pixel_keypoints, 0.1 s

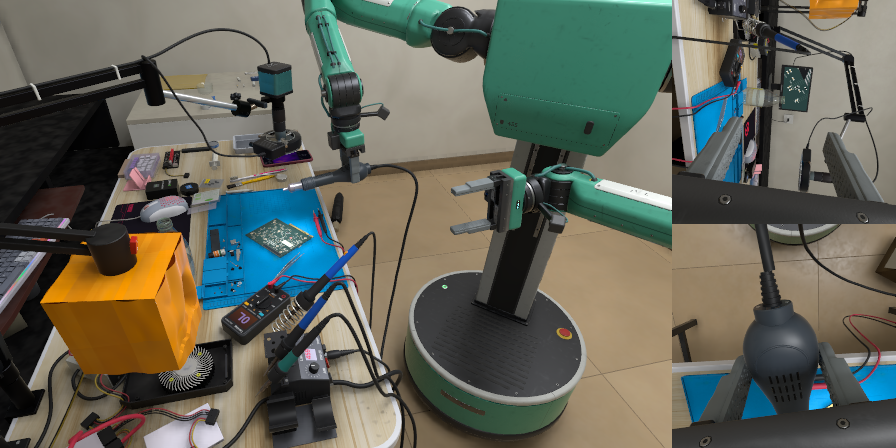R 37 -131 1059, 10 80 59, 32 54 -78, 58. L 229 -25 784, -97 21 -13, -12 -86 -50, 72. Camera 626, 0 -82 -57

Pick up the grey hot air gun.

R514364462517423461521443464 L679459500
